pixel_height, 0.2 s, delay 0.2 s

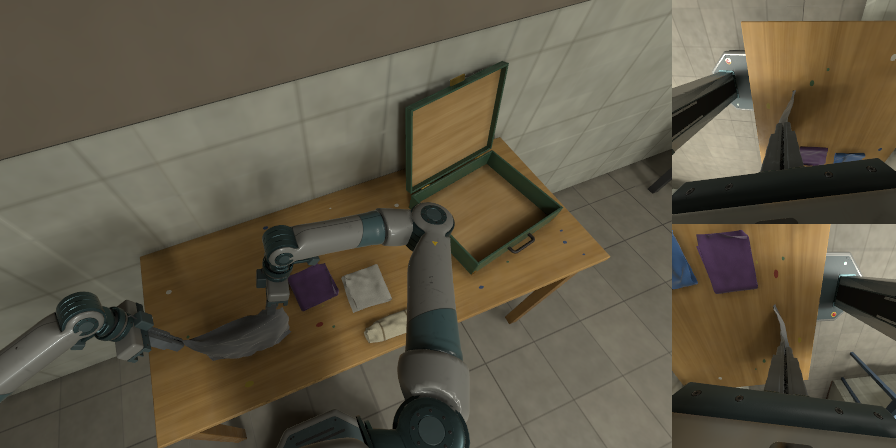R -208 904 318, -25 95 -20, 21 -15 -97, 2. L -439 903 229, 33 94 1, -49 16 85, 2. Base. Camera 1168, -3 84 54, 100 4 0

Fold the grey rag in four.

R268299231500501500501 L179333232500499500501 B500500500
